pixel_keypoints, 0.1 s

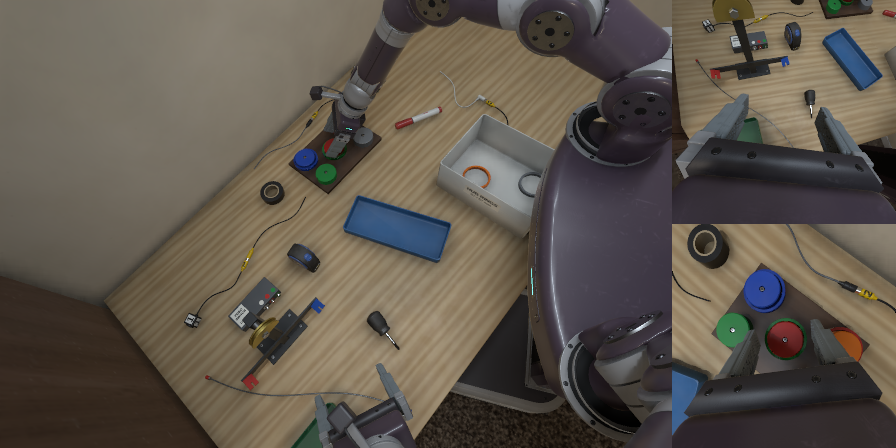R -13 -220 982, -37 43 83, -8 -90 43, 72. L 26 255 569, -21 -22 95, 90 -43 10, 94. Base. Camera 842, -14 -42 -90

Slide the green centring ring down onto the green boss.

R512329502 L541842500549721500482774500 B500500500
